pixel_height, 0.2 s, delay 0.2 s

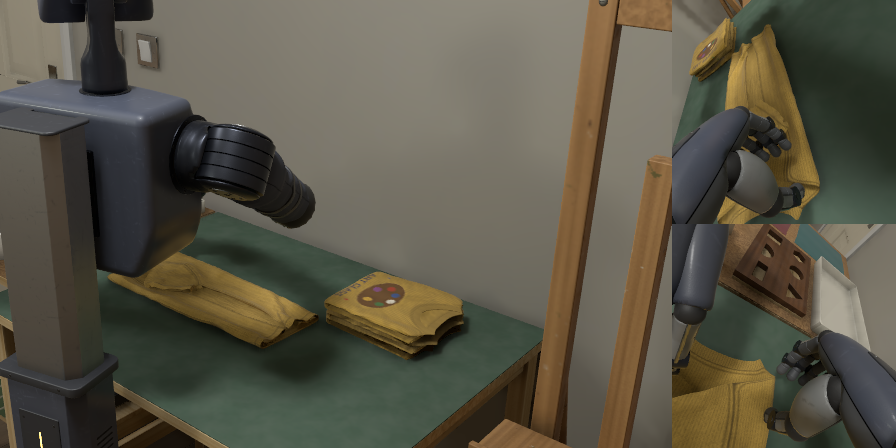R -354 802 1843, 0 100 0, -65 0 76, 40, tips 14 19 124, 21 74 125, 4 75 125, -12 75 121, -27 77 109. L -457 802 1722, -1 100 0, -87 -1 49, 40, tips 15 -19 124, 21 -75 126, 4 -74 125, -13 -76 122, -27 -77 109. Base. Camera 858, 1 38 93, 100 -3 0

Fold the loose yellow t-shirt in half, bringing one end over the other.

R173244040t500500500i500500500m500500500r500500500l500500500 L119265040499500499500t500500500i500500500m500500500r500500500l500500500 B500500500
